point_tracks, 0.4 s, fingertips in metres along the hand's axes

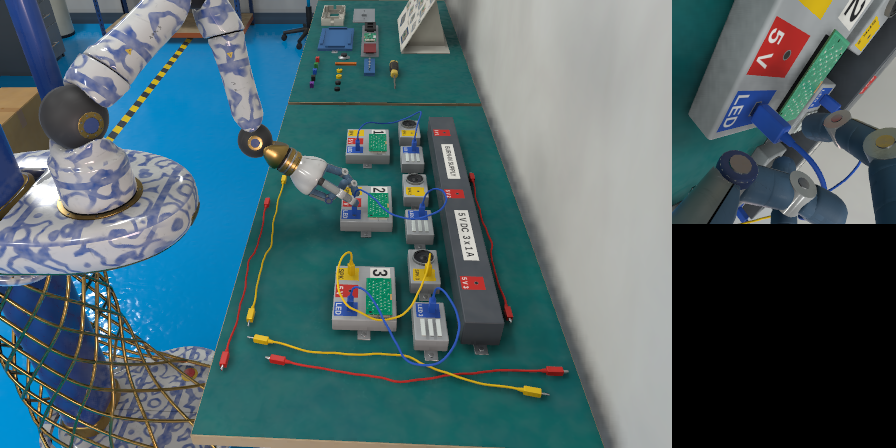R 32 -54 1242, 82 50 29, 57 -64 -51, 33, tips 0 28 102, 20 11 147, -20 11 147. Base. Camera 780, -2 -80 -61
0: (305.2, 171.4, 1.207)
1: (342.5, 206.8, 1.256)
2: (356.2, 191.2, 1.229)
3 thumb: (0.000, 0.028, 0.102)
4 index: (0.020, 0.011, 0.147)
5 middle: (-0.020, 0.011, 0.147)
base: (0.000, 0.000, 0.000)

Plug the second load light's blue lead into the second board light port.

0: (305.3, 171.5, 1.207)
1: (346.7, 202.1, 1.248)
2: (351.9, 196.1, 1.237)
4 index: (0.000, 0.000, 0.140)
5 middle: (0.000, 0.000, 0.140)
